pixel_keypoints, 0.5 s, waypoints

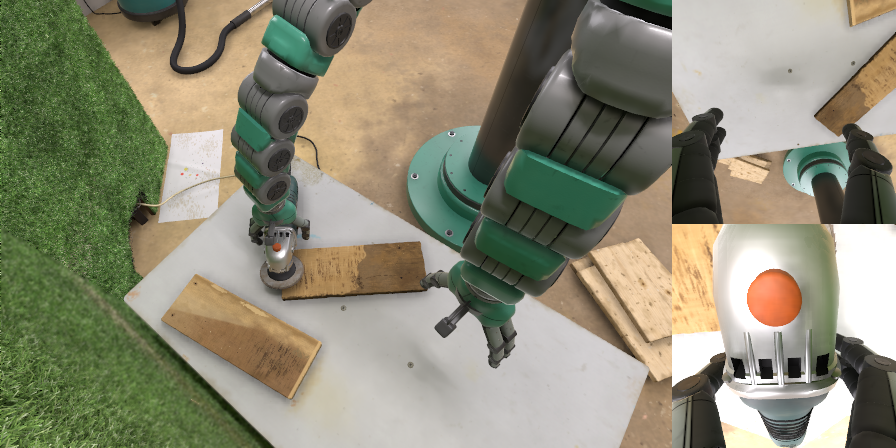R -128 27 927, 3 48 88, -100 3 2, 92, tips 0 -55 147, 12 54 147, -12 54 147. L 194 143 601, 6 50 86, -62 -66 42, 126, tips 0 75 145, 12 -74 147, -12 -74 147. Camera 856, -6 -50 -86

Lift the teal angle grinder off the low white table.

R437477501467515501423517500t500502499i500499500m500499500 L645595500
